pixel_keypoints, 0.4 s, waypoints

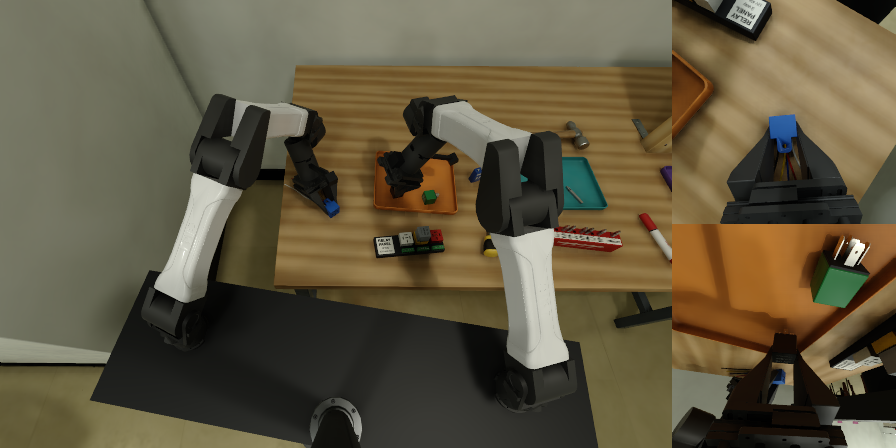R 159 -91 815, -46 51 72, 26 86 -44, 27. L -14 -42 819, 30 74 60, -78 56 -30, 29. Camera 726, 0 -46 -89

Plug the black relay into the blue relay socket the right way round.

R584395461546424458551444472 L475405458487472461499459459
